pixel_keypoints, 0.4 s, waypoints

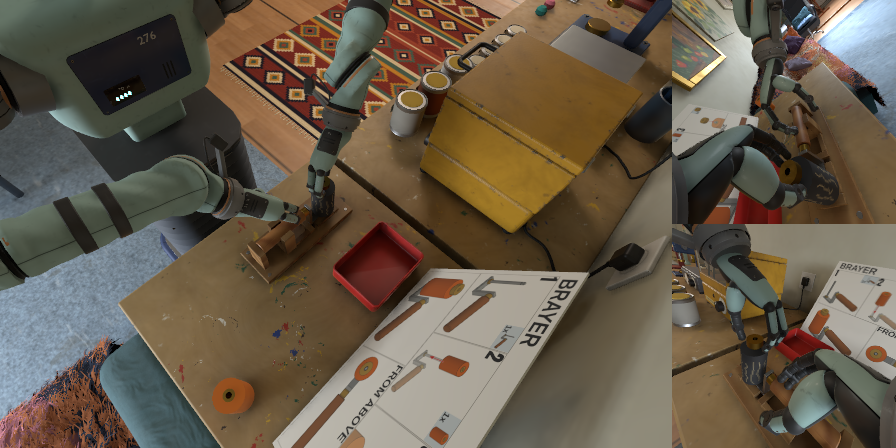R -106 -35 637, 11 -4 99, 91 40 -8, 40, tips 13 13 104, 18 65 105, 4 65 105. L -26 -82 644, -3 48 88, 36 -82 46, 34, tips 13 -16 104, 18 -63 105, 3 -62 105. Base. Camera 644, 4 -48 -88

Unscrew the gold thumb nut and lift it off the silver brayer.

R423470500429461501459481500t500500500i500500500m500500500 L485368503497428492474440512t500496500i500504500m500504500 B500500500
